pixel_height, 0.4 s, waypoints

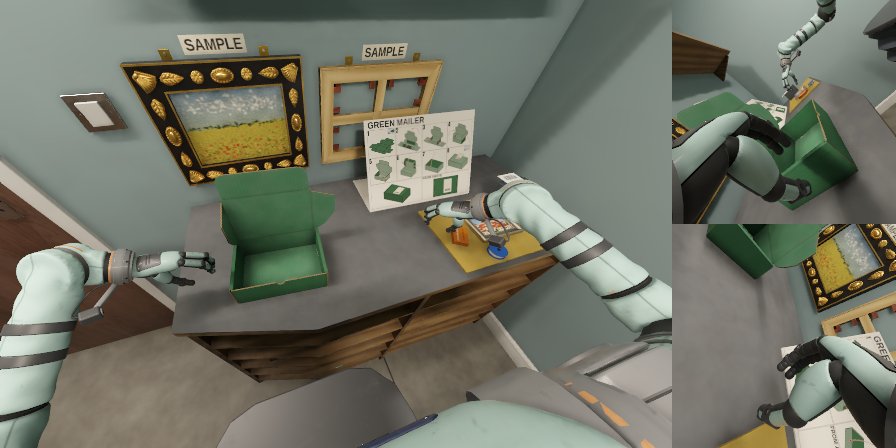R 295 456 417, 4 96 26, -87 -9 49, 44, tips 12 11 104, 18 68 106, 3 68 105. L -293 452 251, 40 90 18, -82 44 -36, 44, tips 13 -11 105, 18 -67 105, 4 -68 105. Base. Head -18 44. Camera 567, 2 74 67, 100 -2 0

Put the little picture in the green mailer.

R482221096492548514499t500500500i500500500m500500500 L199274114500500500501t500500500i500500500m500500500 B500500500
